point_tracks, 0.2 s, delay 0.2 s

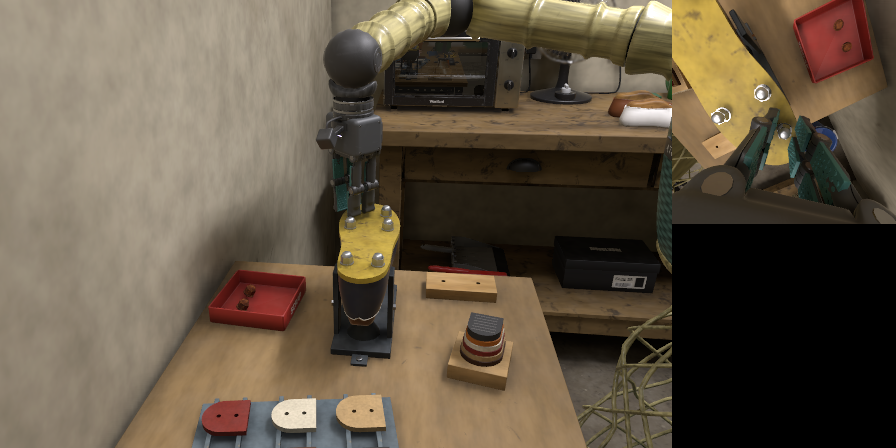R 30 -39 958, 2 91 42, -60 -32 73, 24. Camera 535, -2 -91 -41
0: (352.5, 129.9, 0.908)
1: (361.5, 203.7, 0.942)
2: (345.1, 196.1, 0.974)

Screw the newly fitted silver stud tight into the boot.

0: (352.4, 129.6, 0.908)
1: (356.8, 201.4, 0.950)
2: (349.4, 197.9, 0.965)
